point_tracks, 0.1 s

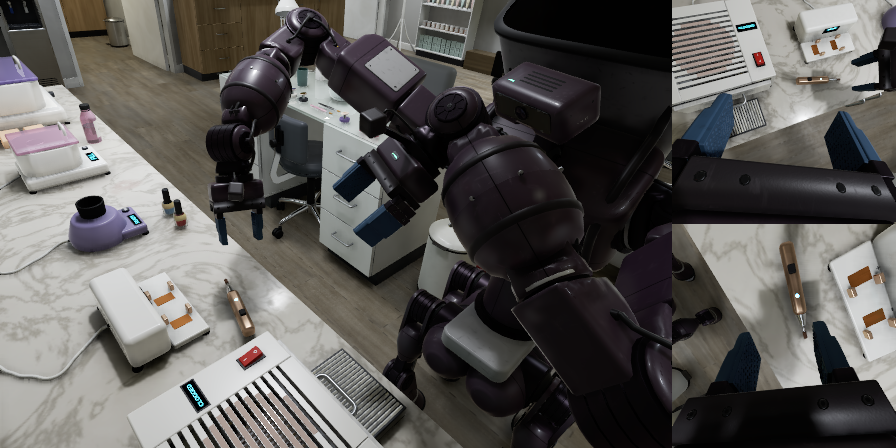R -184 21 778, 6 98 19, -90 13 -41, 55. L 29 -20 557, -74 63 25, -26 -60 76, 94. Camera 612, 5 -82 -57
0: (232.9, 171.4, 0.755)
1: (258.7, 231.2, 0.794)
2: (219.8, 236.9, 0.763)
10: (425.1, 150.1, 0.527)
11: (344.6, 186.7, 0.600)
12: (369.5, 234.5, 0.514)

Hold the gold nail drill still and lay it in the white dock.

0: (222.0, 185.2, 0.736)
1: (251.1, 243.8, 0.781)
2: (211.7, 252.1, 0.750)
10: (410.7, 146.3, 0.542)
11: (333.8, 187.4, 0.610)
12: (362.6, 231.3, 0.524)
